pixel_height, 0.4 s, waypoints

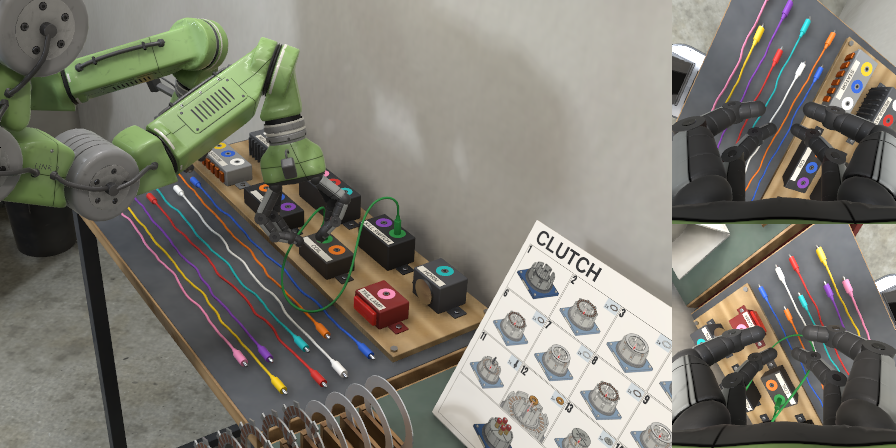R -35 752 1191, 21 93 -30, -98 19 -9, 36, tips 18 -26 131, 18 26 130, -18 16 146, -18 -17 146. L -257 774 1498, -18 93 31, 52 -18 84, 36, tips 18 26 131, 18 -26 130, -18 -16 147, -18 16 146. Base. Camera 904, 0 52 85, 100 -1 0

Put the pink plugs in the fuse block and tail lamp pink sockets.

R257291104447475495501t500501499i500500501m500500500r500501500 L124151096528525546501t500500500i500500500m500500500r500500500 B500500500
